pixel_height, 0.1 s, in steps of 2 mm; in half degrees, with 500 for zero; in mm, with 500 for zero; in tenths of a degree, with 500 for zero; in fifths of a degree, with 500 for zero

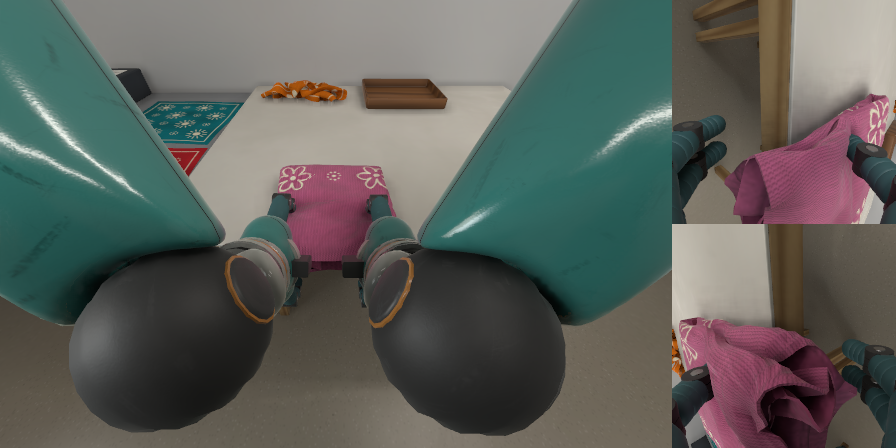R 51 263 218, 0 66 75, 0 75 -66, 92, tips 0 -54 146, 12 54 147, -12 55 147. L -67 263 219, -1 66 75, 3 -75 66, 92, tips 0 54 146, 12 -54 147, -12 -55 147. Base. Head 0 45. Camera 1048, 0 71 71, 100 0 0

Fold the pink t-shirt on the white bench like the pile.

R372242396501500500497t500501499i500497500m500496499 L288241396501500500498t500496500i500503500m500503500 B500500500 E500500
